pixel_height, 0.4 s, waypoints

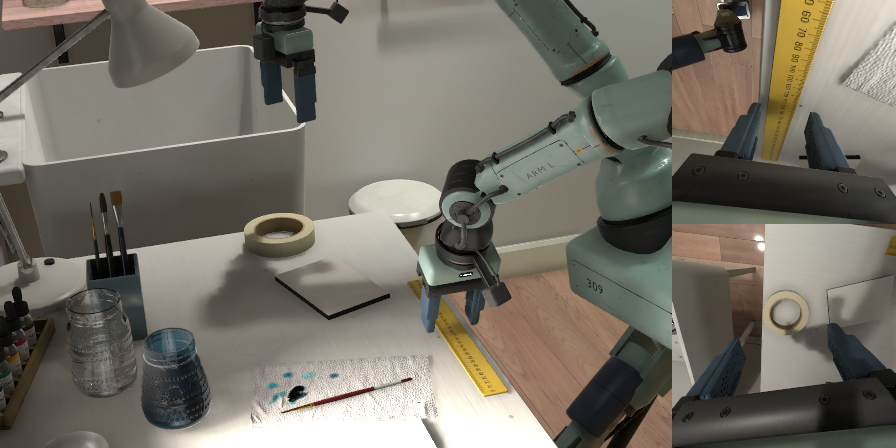R -100 564 1624, 0 100 0, 51 0 -86, 94. L 115 761 1303, -8 94 33, -97 0 -25, 51. Camera 790, -2 43 90, 100 5 0

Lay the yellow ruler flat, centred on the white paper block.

R288103225 L452313027
